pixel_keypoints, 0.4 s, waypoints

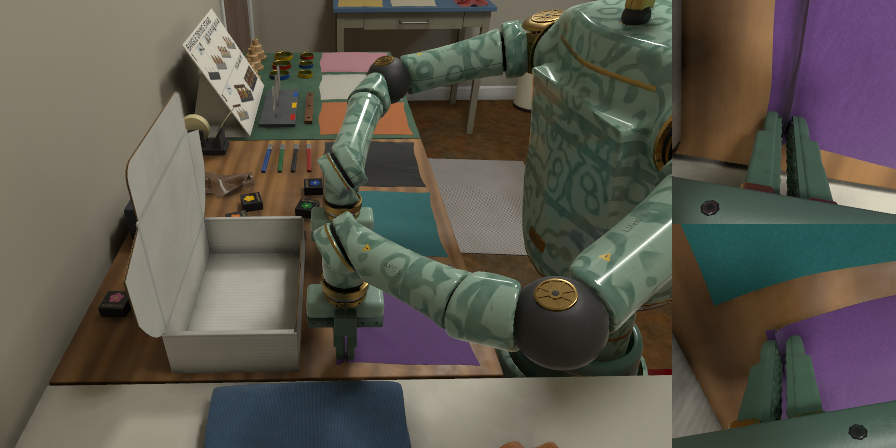R 11 80 1001, 0 82 57, 100 0 0, 6. L 14 200 826, 1 82 57, 100 -1 -1, 6. Base. Camera 648, 0 -82 -57

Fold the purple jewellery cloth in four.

R507485501499562501515562501 L511604500520688500501688500 B500500500
